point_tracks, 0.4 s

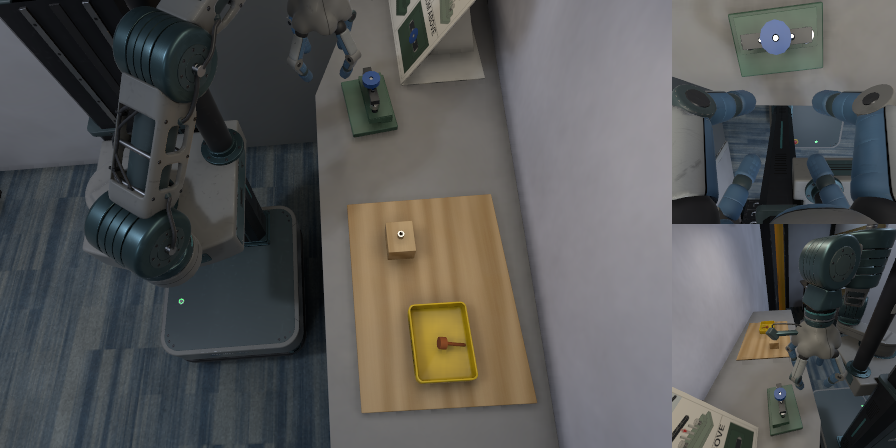R -21 -317 844, 7 41 91, -66 70 -27, 80, tips 0 -50 158, 50 0 157, 0 49 157, -49 0 157. Base. Camera 810, -6 -41 -91
0: (317.3, 2.4, 0.735)
1: (341.0, 40.9, 0.857)
2: (306.1, 72.6, 0.831)
3: (0.000, -0.050, 0.158)
4: (0.050, 0.000, 0.157)
5: (0.000, 0.049, 0.157)
6: (-0.049, 0.000, 0.157)
base: (0.000, 0.000, 0.000)

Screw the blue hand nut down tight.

0: (294.7, 2.7, 0.728)
1: (321.3, 41.9, 0.851)
2: (285.4, 73.6, 0.823)
3: (0.000, -0.049, 0.158)
5: (0.000, 0.049, 0.158)
6: (-0.049, 0.000, 0.158)
